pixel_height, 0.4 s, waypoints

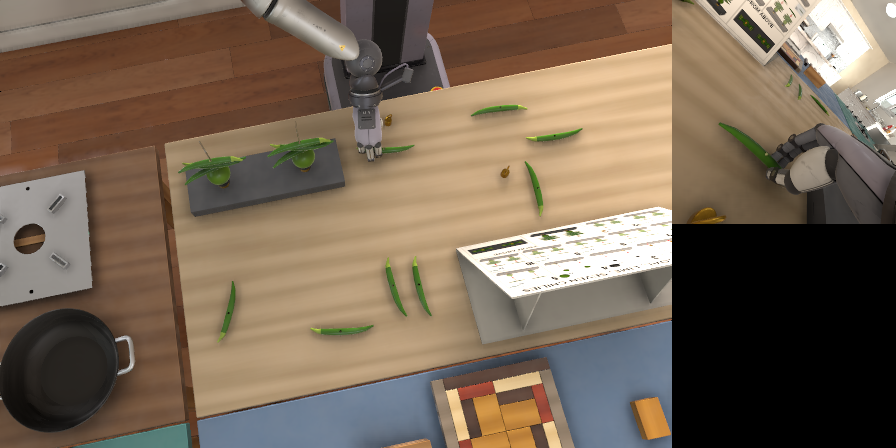R 44 1089 515, 7 100 -5, -2 -5 -100, 7, tips 13 29 104, 20 49 105, 6 49 105, -9 34 50. Base. Camera 1109, -3 95 31, 100 3 0

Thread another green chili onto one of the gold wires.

R355116108500492500493t502514495i499493498m499494497r500502497 B500500500
